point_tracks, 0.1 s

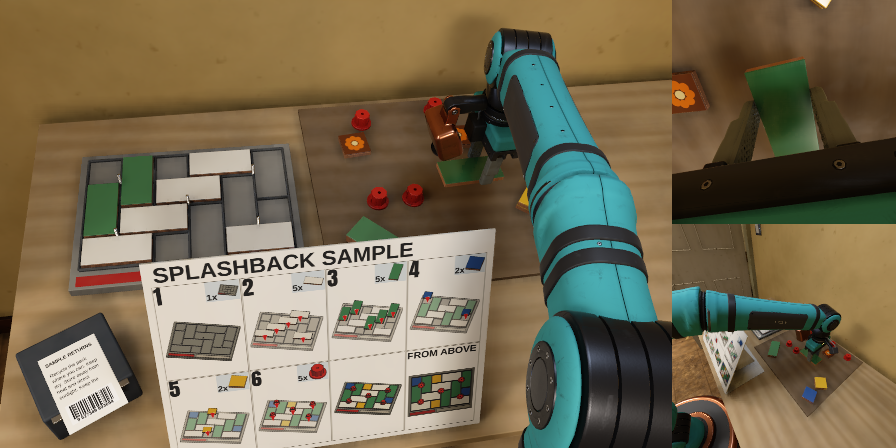R 247 -101 1094, -6 59 81, 21 80 -57, 49. Base. Camera 884, 6 -59 -81
0: (498.8, 112.5, 0.998)
1: (473.0, 148.8, 1.114)
2: (486.9, 179.1, 1.075)
base: (0.000, 0.000, 0.000)

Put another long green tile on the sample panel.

0: (487.1, 105.7, 0.987)
1: (464.7, 144.9, 1.101)
2: (473.3, 171.7, 1.066)
